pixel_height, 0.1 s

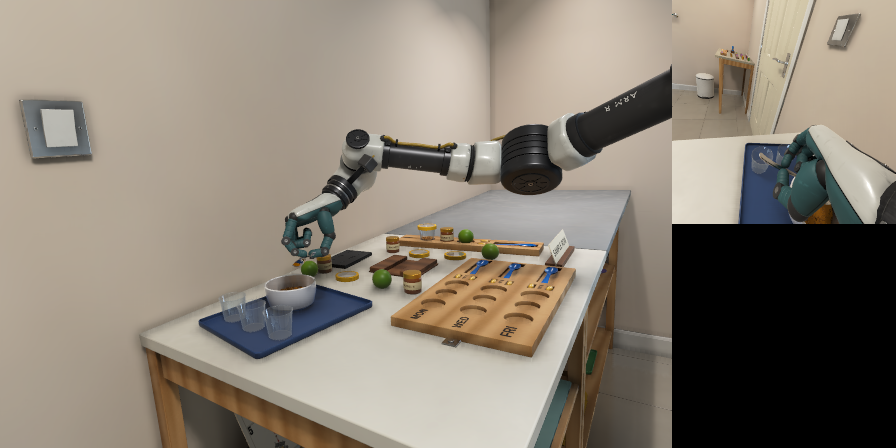R -69 201 733, -9 90 -42, -94 -21 -26, 0, tips 18 37 106, 19 54 107, 7 44 67, -10 41 59, -21 41 54. Base. Camera 316, -1 18 98, 100 7 0

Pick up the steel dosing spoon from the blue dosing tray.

R292265108498517501501t500502499i501496497m500500499r500500500l500500500 B500500500
